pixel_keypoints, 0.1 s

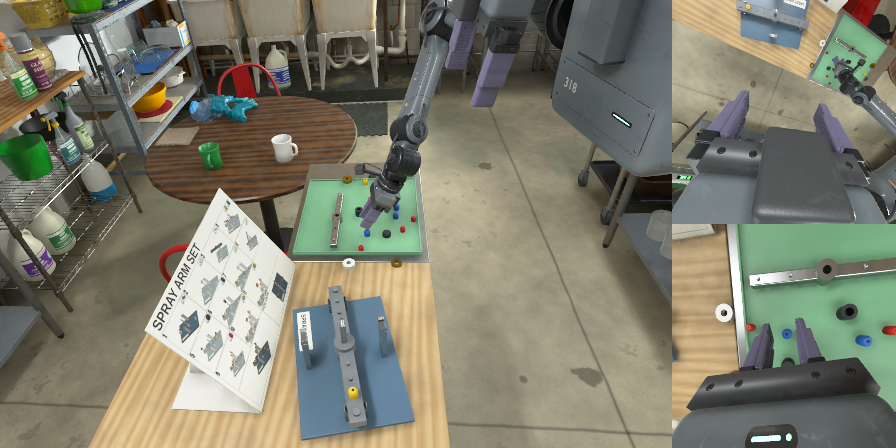R 84 -13 1232, -43 71 56, 0 -62 78, 33. L 182 -199 593, -9 70 71, -14 -71 69, 94. Base. Camera 1687, -8 -77 -63

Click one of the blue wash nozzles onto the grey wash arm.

R549446502 B500500500
